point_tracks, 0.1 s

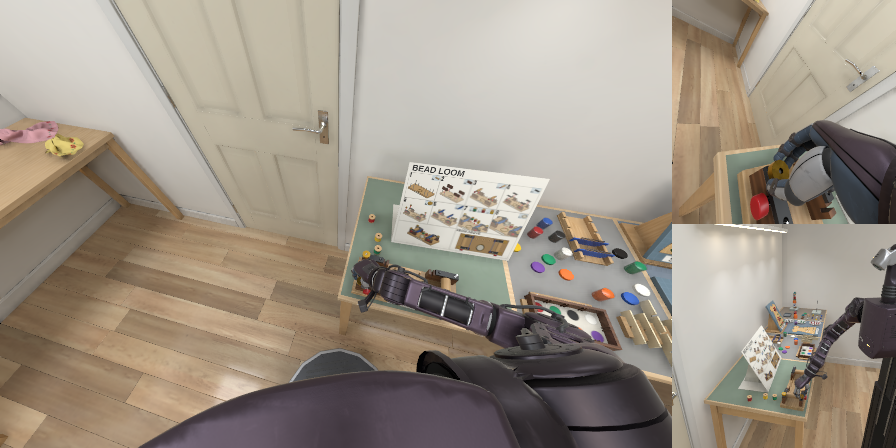R 76 173 682, 0 57 82, -46 -73 51, 19, tips 13 24 105, 20 55 105, 5 56 105, -9 36 47, -18 35 43. Base. Head -8 55. Camera 747, 0 -57 -82
0: (364.2, 263.1, 0.584)
1: (363.2, 285.5, 0.672)
2: (356.6, 274.5, 0.692)
3: (0.013, 0.024, 0.105)
4: (0.020, 0.055, 0.105)
5: (0.005, 0.056, 0.105)
6: (-0.009, 0.036, 0.047)
7: (-0.018, 0.035, 0.043)
base: (0.000, 0.000, 0.000)
head: (-0.141, 0.959)

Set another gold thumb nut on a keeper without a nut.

0: (364.1, 263.2, 0.584)
1: (360.9, 283.8, 0.675)
2: (359.3, 276.3, 0.689)
3: (0.015, 0.040, 0.100)
4: (0.019, 0.048, 0.103)
5: (0.005, 0.048, 0.102)
6: (-0.009, 0.035, 0.048)
head: (-0.143, 0.958)
